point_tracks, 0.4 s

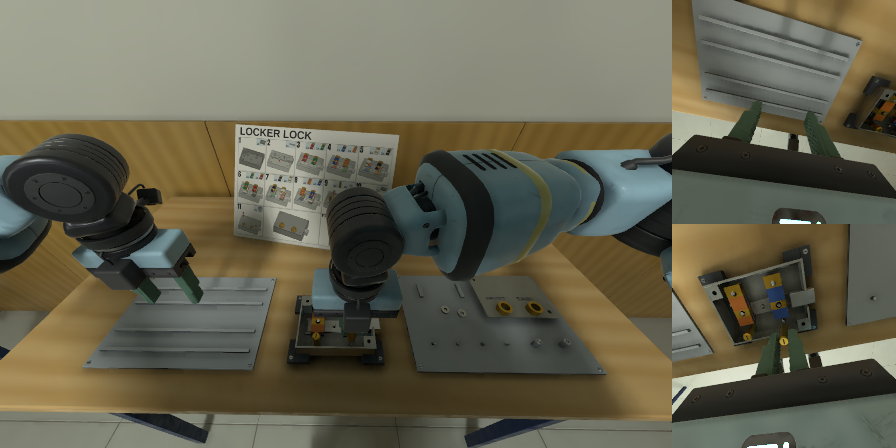R 26 167 364, 0 77 64, 100 1 -1, 13. L -261 113 360, 0 77 64, 100 0 0, 60. Base. Head 0 40. Camera 443, 0 -77 -64
0: (355.4, 281.4, 0.287)
1: (340.9, 325.4, 0.364)
2: (361.1, 325.7, 0.364)
10: (128.3, 239.3, 0.283)
11: (197.5, 293.1, 0.360)
12: (147.8, 293.1, 0.360)
base: (0.000, 0.000, 0.000)
head: (0.001, 0.699)

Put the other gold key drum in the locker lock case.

0: (355.7, 283.2, 0.288)
1: (342.7, 326.7, 0.366)
2: (359.7, 326.9, 0.366)
10: (128.3, 239.4, 0.282)
11: (197.6, 293.2, 0.359)
12: (147.8, 293.2, 0.359)
